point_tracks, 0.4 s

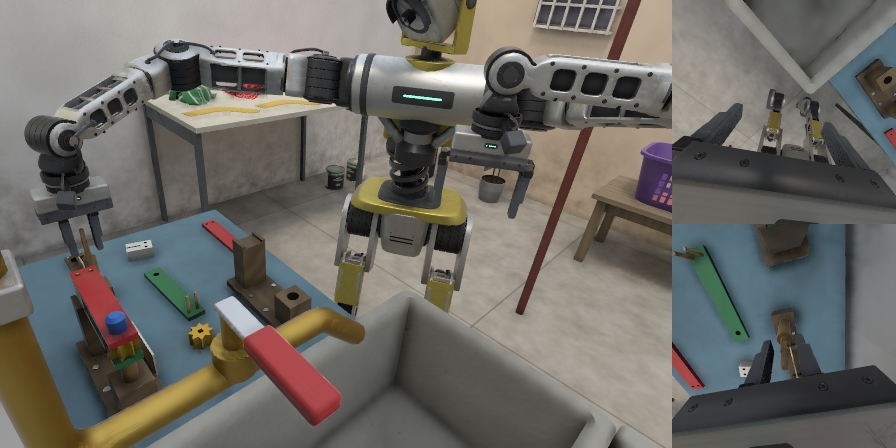R -464 41 756, -6 87 49, -74 29 -61, 31. L 230 -34 676, -6 87 49, -96 -18 20, 110. Base. Camera 568, 6 -87 -49
0: (68.1, 186.0, 0.697)
1: (99.9, 240.6, 0.772)
2: (69.7, 249.5, 0.741)
10: (491.4, 131.7, 0.616)
11: (433.8, 196.0, 0.689)
12: (514.6, 209.3, 0.662)
base: (0.000, 0.000, 0.000)

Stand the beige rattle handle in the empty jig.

0: (66.6, 181.0, 0.692)
1: (89.8, 239.0, 0.758)
2: (77.8, 242.4, 0.746)
